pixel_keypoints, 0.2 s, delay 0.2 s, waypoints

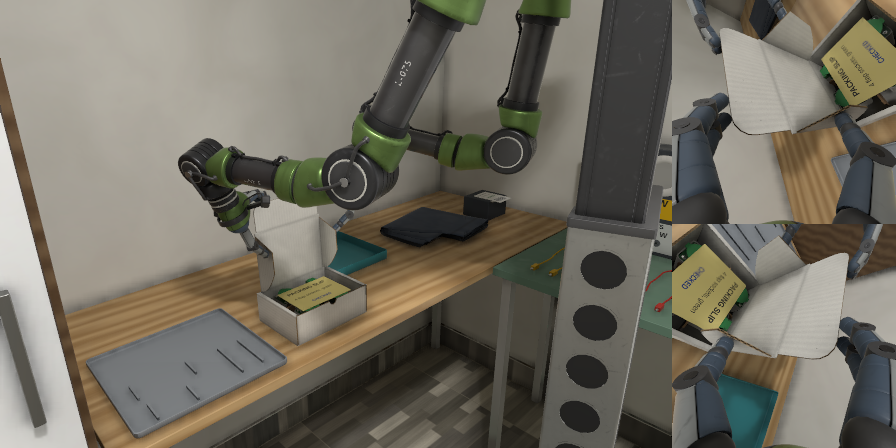R -41 -40 1275, -77 64 -4, -63 -77 -14, 117, tips 0 -67 146, 12 67 146, -12 67 147. L -170 3 1170, 37 25 89, 9 95 -31, 117, tips 0 67 146, 12 -67 147, -12 -67 146. Base. Camera 653, -3 -94 -35

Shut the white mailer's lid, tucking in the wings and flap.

R512430481500509495462460480t500502501i500499501m500500500 L413472508432545498442468507t500498501i500500500m500500500 B500501500
